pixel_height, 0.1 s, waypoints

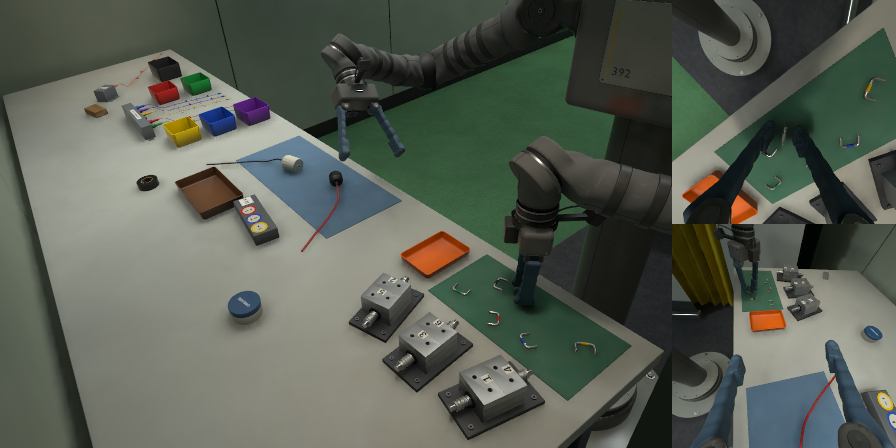R 22 506 938, 19 61 -77, -86 -27 -43, 124. L 266 649 633, 0 100 0, -22 0 -98, 29. Camera 667, -7 59 80, 99 11 0

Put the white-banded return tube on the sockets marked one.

L523288018500502500514
